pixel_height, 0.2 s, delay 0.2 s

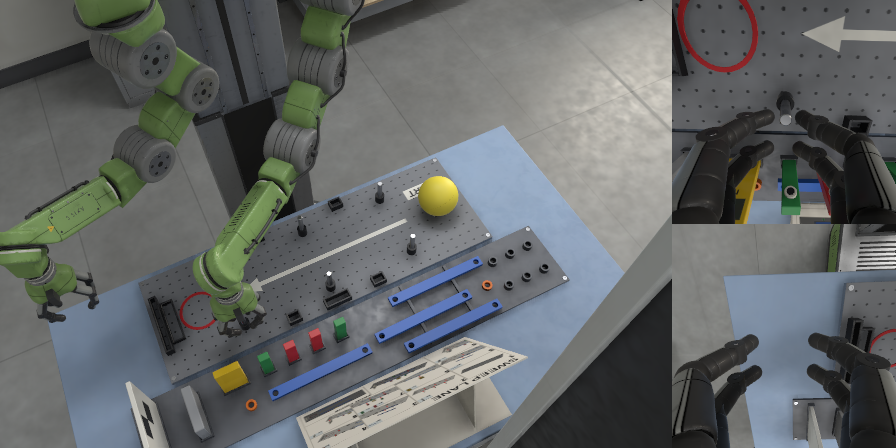R -630 1185 536, 0 100 0, 91 0 42, 49, tips 18 -32 147, 18 32 147, -18 32 147, -18 -32 147. L -272 1252 516, 0 100 0, 90 0 43, 20, tips 18 18 147, 18 -17 147, -18 -18 146, -18 17 146. Base. Camera 1325, -4 85 52, 100 5 0

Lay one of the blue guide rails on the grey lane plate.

R073303140500500500501t500500500i500501500m500501500r500499500 L257312115500487499511t500505500i500494500m500495500r500506500 B500500500
